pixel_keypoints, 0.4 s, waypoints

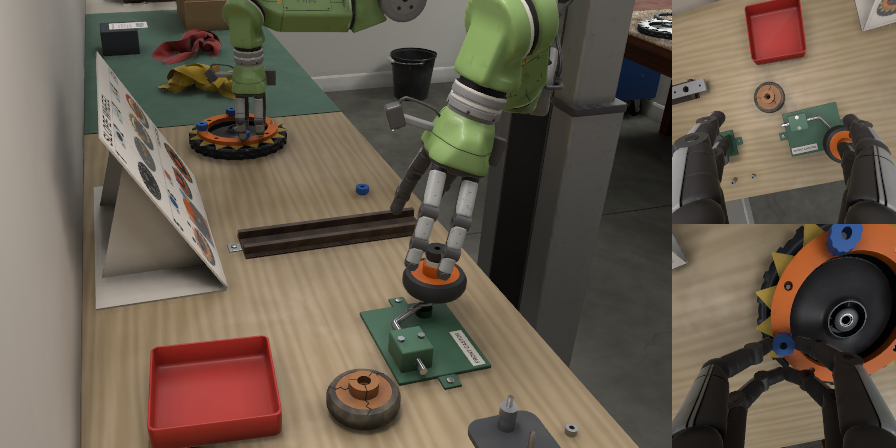R -177 -195 1526, -1 87 49, -1 -49 87, 19, tips 18 -17 145, 18 17 146, -18 5 141, -18 -5 141. L 97 11 832, -32 87 38, -3 -41 91, 126, tips 18 74 147, 18 -74 147, -18 -74 147, -18 74 147. Base. Camera 1438, 1 -88 -48

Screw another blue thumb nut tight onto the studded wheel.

R410282492407366498417362485t500523489i500465482m500479489r500519489 L623371500 B500500500
